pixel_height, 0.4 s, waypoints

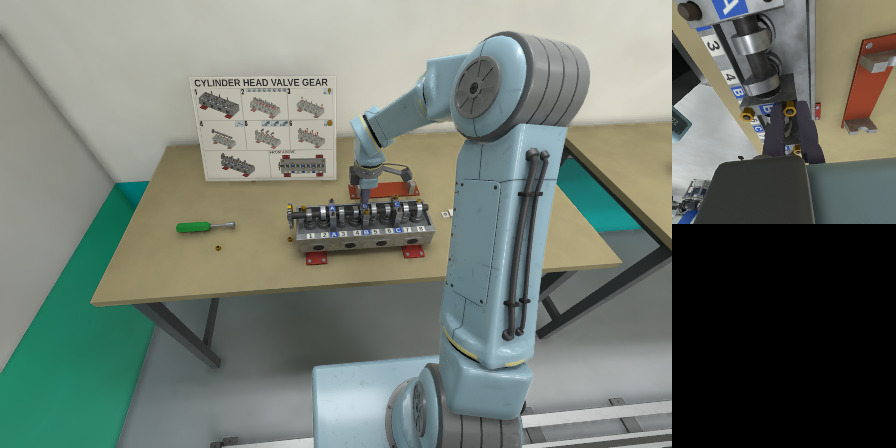R 75 531 538, -1 100 0, -12 0 99, 13. Base. Camera 674, 0 76 64, 100 0 0

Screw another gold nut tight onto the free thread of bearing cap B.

R362196143501574500494 B500500500
